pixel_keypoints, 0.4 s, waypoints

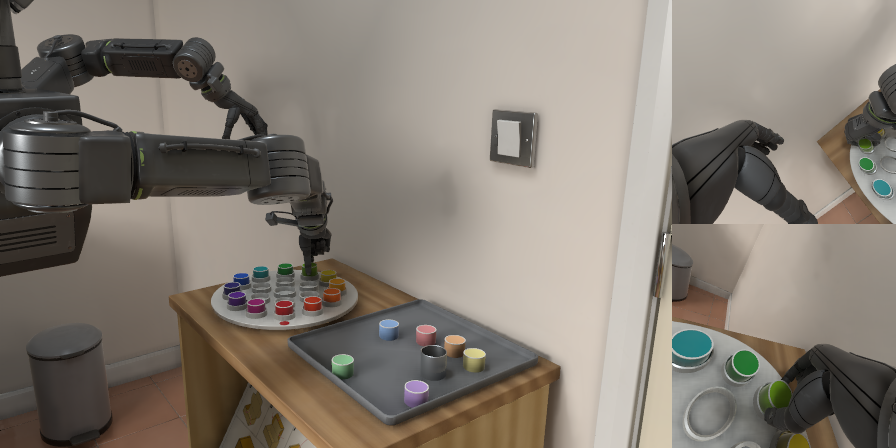R -58 92 1313, 1 96 26, 8 -26 96, 18, tips 13 18 104, 12 59 105, 5 37 53, -9 36 47, -18 35 43. L -199 -177 1300, 1 96 27, -82 16 -56, 81, tips 13 10 103, 18 -89 104, 3 -90 105, -11 -90 102, -24 -88 86. Base. Camera 481, -1 -96 -27

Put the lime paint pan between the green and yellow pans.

R472487501473568507474563496t500503500i501497500m500500500r500500500l500500500 L406294500387381500429375500 B500500500
